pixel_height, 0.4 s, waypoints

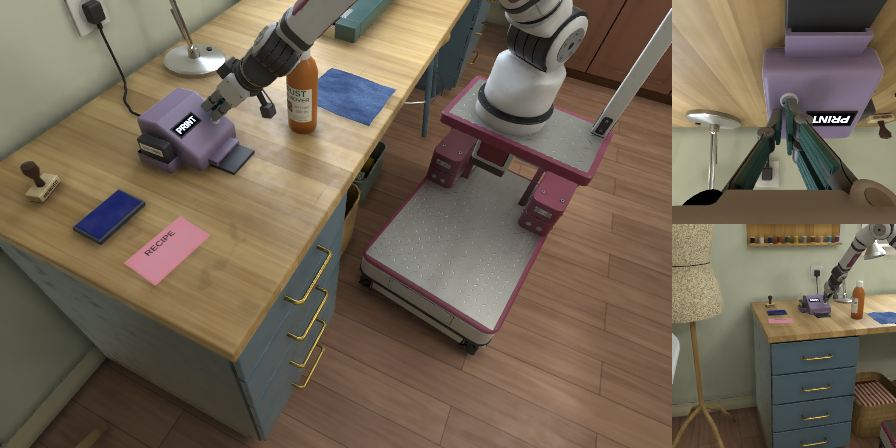R -232 565 764, -62 73 29, -43 -1 -90, 5. Camera 856, 4 78 63, 100 -5 0

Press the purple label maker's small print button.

R218091337500500499540
